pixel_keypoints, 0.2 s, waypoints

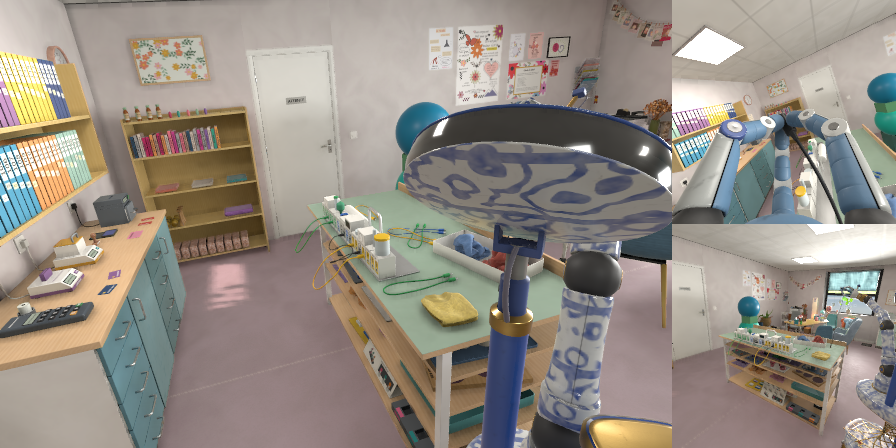R 510 -322 1002, -46 -61 64, 47 44 76, 8, tips 0 -9 144, 12 5 145, -13 5 145. Base. Camera 1660, -8 -93 -36

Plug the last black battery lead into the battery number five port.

R718354500681323503682329497t500501499i492499497m507498497 B500500500
